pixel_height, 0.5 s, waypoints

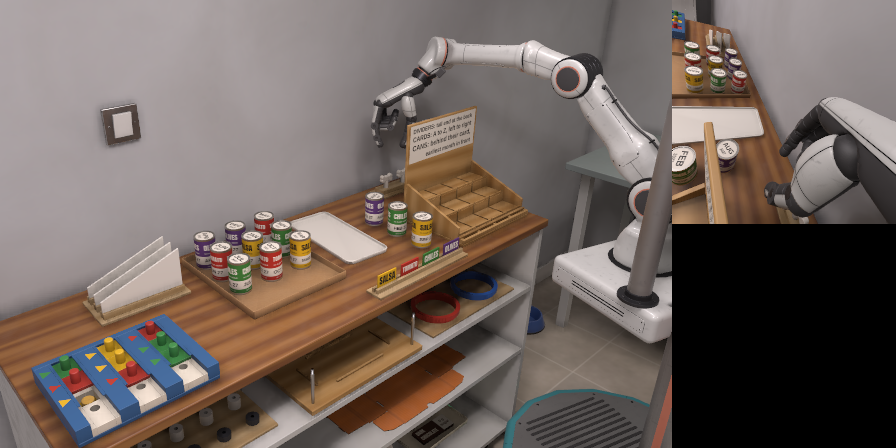R 163 604 1807, -3 98 -21, -100 -3 2, 27, tips 21 32 177, 22 100 178, 9 62 105, -14 57 94, -31 55 85. Base. Camera 820, 0 44 90, 100 0 0

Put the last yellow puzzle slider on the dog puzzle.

R426142186503460512499t500499500i500499500m500500500l500500500 B500500500
